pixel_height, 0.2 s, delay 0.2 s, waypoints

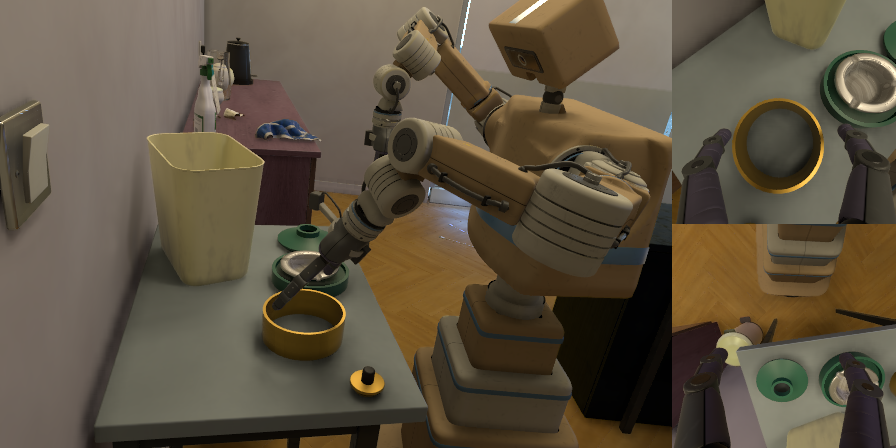R 127 362 1074, 0 100 0, -1 0 -100, 126, tips 0 -74 146, 0 74 147. L -5 413 727, -45 85 27, 52 0 86, 125, tips 0 71 146, 0 -71 147. Base. Camera 503, 4 38 92, 99 -10 0

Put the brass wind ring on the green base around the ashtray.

R376191141500500500500 L305290085499500500501t500500500i500500500 B500500500
